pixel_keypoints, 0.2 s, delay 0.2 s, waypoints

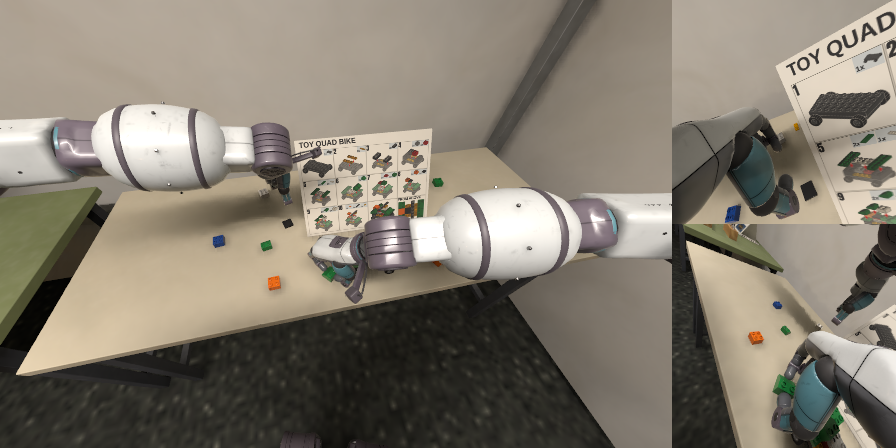R -12 130 589, 0 63 77, -77 -49 40, 13, tips 24 34 133, 26 81 135, 9 56 78. L -167 -94 689, 1 62 78, 49 68 -55, 26, tips 24 -26 133, 25 -90 135, 9 -55 93. Base. Head 6 51. Camera 609, 0 -63 -77

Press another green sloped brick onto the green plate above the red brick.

R511485546513535533506533516t501512496i502486493m500500500 L436404500448461497442445504t499500500i500500500m500500499 B500500500 E498500
